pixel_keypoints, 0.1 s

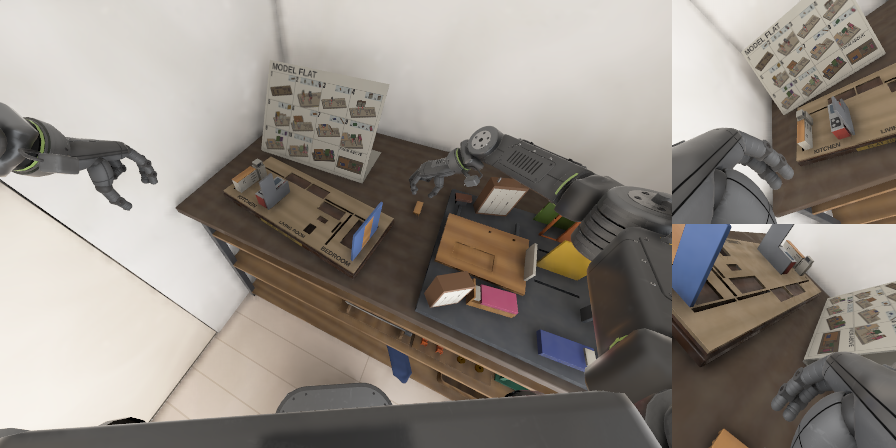R 250 -92 711, 0 61 79, -89 -36 27, 31, tips 13 18 104, 20 61 106, 5 61 105, -9 34 56, -18 33 50. L -331 -56 411, 0 62 79, -12 78 -61, 48, tips 12 -9 104, 20 -69 106, 5 -70 105, -8 -34 56, -18 -32 50. Base. Camera 584, 0 -61 -79

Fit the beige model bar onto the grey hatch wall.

R595415538591467534575459533t500500500i500500500m500499500r500500500l500500500 L242348500288473496314427503t500500500i499500500m500500500r500500500l500500499 B500500500
